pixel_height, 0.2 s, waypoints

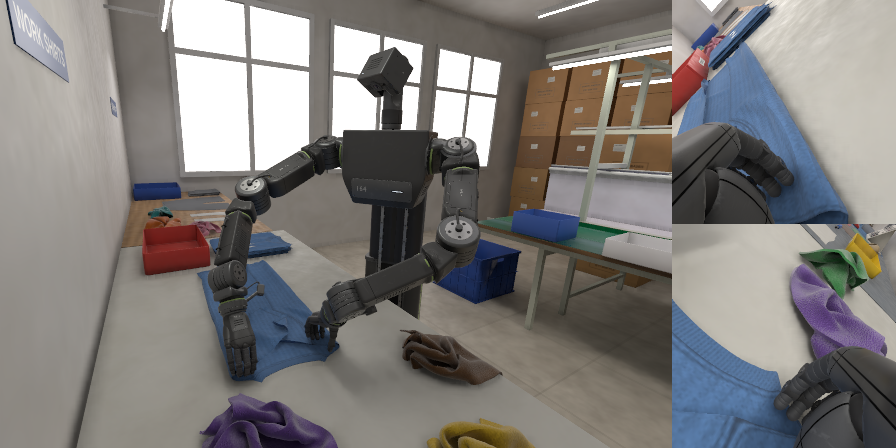R -193 496 650, -1 100 2, 49 2 -87, 40, tips 12 13 105, 18 65 105, 4 66 105, -11 66 102, -23 68 92. L -15 496 743, -4 100 8, 49 9 -87, 40, tips 12 -13 105, 18 -66 105, 3 -66 106, -11 -66 102, -24 -68 92. Base. Camera 514, 1 24 97, 100 -3 0

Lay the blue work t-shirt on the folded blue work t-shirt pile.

R246364012500500500499t500501500i500499500m500499500r500500500l500500500 L324342012500500500501t500500500i500500500m500500500r500500500l500500500 B500500500
